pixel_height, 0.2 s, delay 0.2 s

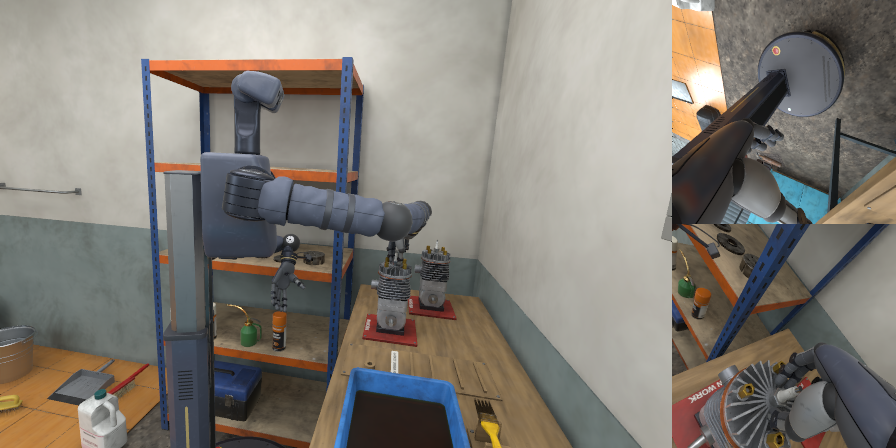R 233 330 1132, 0 100 2, -28 -2 96, 28, tips 15 25 124, 24 69 125, 6 68 125, -10 41 66, -21 39 60. L -133 483 1113, 42 40 -81, 60 -80 -9, 96, tips 15 12 123, 21 -106 124, 4 -106 125, -13 -107 122, -28 -104 102. Base. Camera 602, 1 18 98, 100 -5 0

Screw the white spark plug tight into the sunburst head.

R395259272500436499493t500504500i500495500m500496500r500500499l500500500 L292297119500500500500 B500500500
